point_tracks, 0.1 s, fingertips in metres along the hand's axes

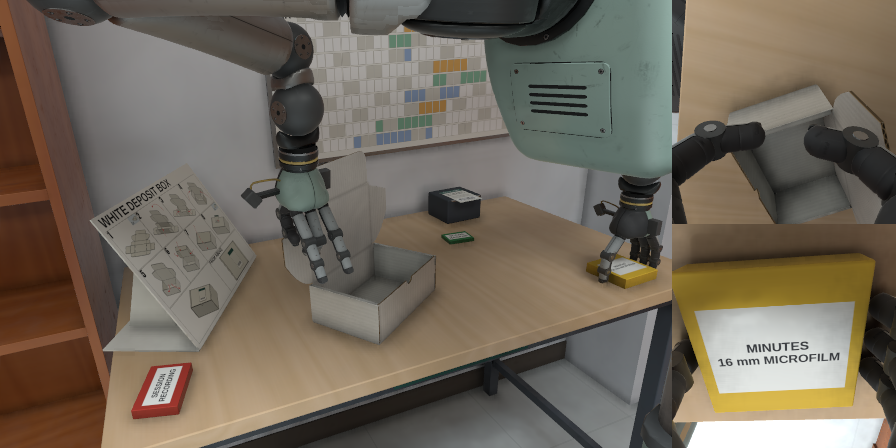R 643 100 1047, 6 93 35, 91 -20 36, 106, tips 0 -63 145, 23 60 147, 0 60 147, -23 59 147. L -58 42 777, -1 89 46, -55 -39 74, 22, tips 0 21 129, 23 -102 129, 0 -19 130, -23 -102 129. Base. Camera 511, -6 -94 -35
0: (631.9, 217.6, 1.005)
1: (603.2, 274.6, 1.025)
2: (642.3, 261.6, 1.070)
3 thumb: (0.000, -0.063, 0.145)
4 index: (0.023, 0.060, 0.147)
5 middle: (0.000, 0.060, 0.147)
6 ring: (-0.023, 0.059, 0.147)
10: (298.3, 181.2, 0.723)
11: (294.1, 243.3, 0.793)
12: (306.7, 254.1, 0.762)
13 thumb: (0.000, 0.021, 0.129)
14 index: (0.023, -0.102, 0.129)
15 middle: (0.000, -0.019, 0.130)
16 ring: (-0.023, -0.102, 0.129)
base: (0.000, 0.000, 0.000)

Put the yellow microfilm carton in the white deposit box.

0: (632.0, 217.6, 1.005)
1: (604.2, 274.3, 1.026)
2: (641.4, 261.9, 1.068)
3 thumb: (0.000, -0.061, 0.145)
4 index: (0.023, 0.056, 0.147)
5 middle: (0.000, 0.056, 0.147)
6 ring: (-0.023, 0.054, 0.147)
10: (298.3, 181.2, 0.722)
11: (294.1, 243.2, 0.793)
12: (306.8, 254.2, 0.762)
16 ring: (-0.023, -0.102, 0.130)
